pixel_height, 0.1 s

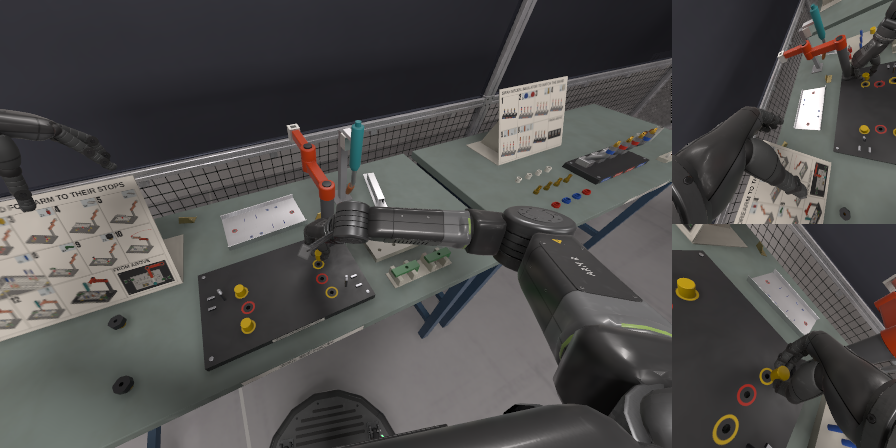R -45 538 390, 0 100 0, -64 1 77, 15, tips 14 30 124, 25 59 126, 5 61 125, -10 43 56, -22 42 51. L -427 243 317, 0 100 0, -44 0 -90, 96, tips 15 12 123, 21 -106 124, 4 -106 125, -13 -107 122, -28 -104 102. Base. Head -9 47. Camera 613, 0 73 68, 100 0 0

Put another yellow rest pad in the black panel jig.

R317255060500500500486t502521493i497489496m500491496r499500500l500500500 L069181371500500500500
